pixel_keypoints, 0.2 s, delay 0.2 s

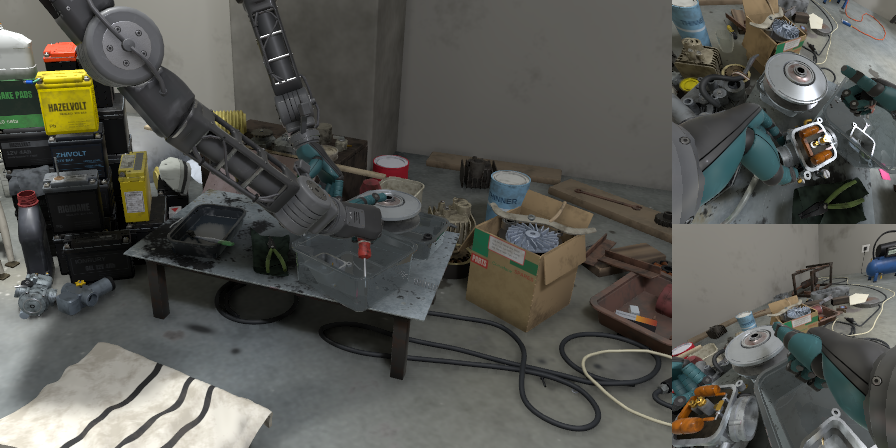R 41 13 1223, -4 31 95, 100 -3 5, 0, tips 67 94 80, 22 42 66, 5 43 66, -12 37 61. L -42 -34 1322, -26 91 -32, -87 -37 -32, 25, tips 15 -19 125, 15 -74 125, 7 -43 74, -10 -40 66. Base. Camera 639, 2 -89 -46

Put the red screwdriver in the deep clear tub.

R525478500515510500525509500t497501500i501502496m500503496r500503497 L494397500t500500500i500501501m500500499r500500500 B500500500
